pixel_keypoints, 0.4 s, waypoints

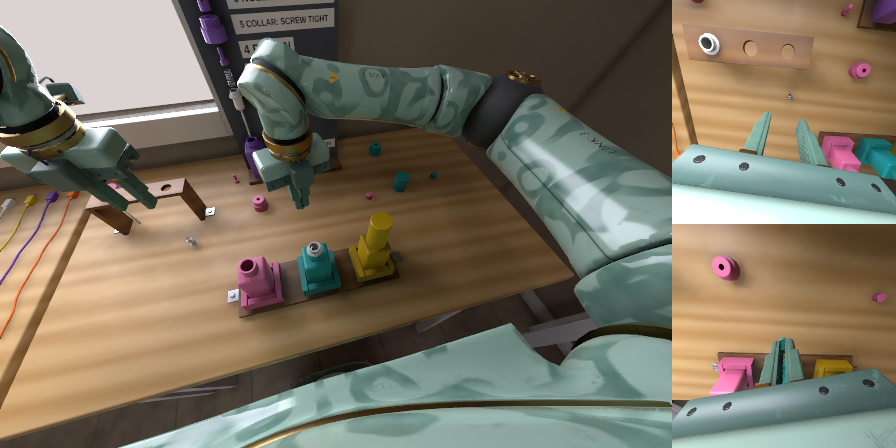R -69 -46 441, 0 57 82, 88 -40 28, 6. L -335 -38 372, 0 52 85, 100 -8 5, 36. Base. Camera 444, 0 -57 -82

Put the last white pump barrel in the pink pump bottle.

R465399174469498255481491255 L167354576273435570241436576 B500500500
